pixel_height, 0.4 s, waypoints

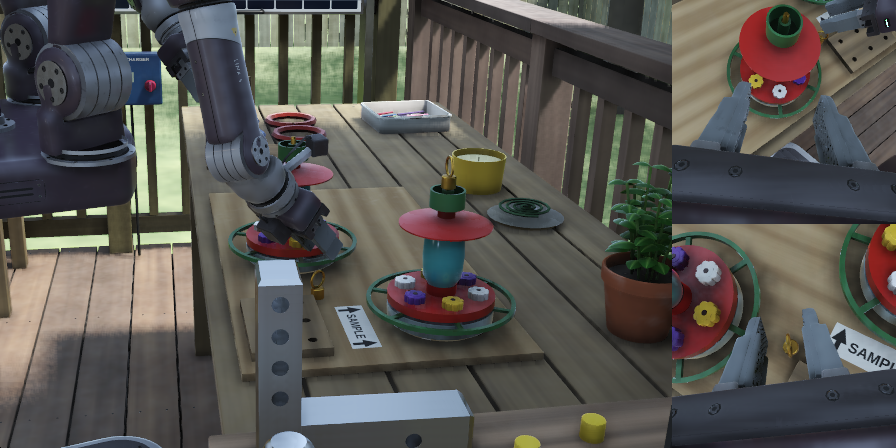R -10 461 1190, 47 72 52, 74 1 -68, 34. L -165 305 1392, 59 72 -38, -54 0 -84, 59. Camera 557, 1 34 94, 100 -2 0

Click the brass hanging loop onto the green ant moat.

R318273048499503500500 L225101251500500500500
